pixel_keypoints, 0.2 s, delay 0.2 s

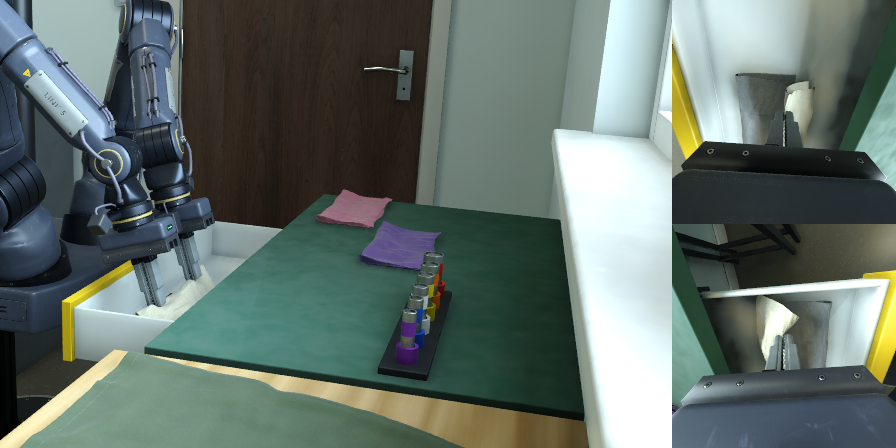R -281 117 1343, 23 96 18, -95 18 26, 2. L -248 83 1489, 23 96 17, 95 -18 -27, 2. Base. Camera 1206, 6 -97 -25

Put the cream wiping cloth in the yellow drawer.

R283518509311624508297629509 L323487507348583507335587508 B500500500
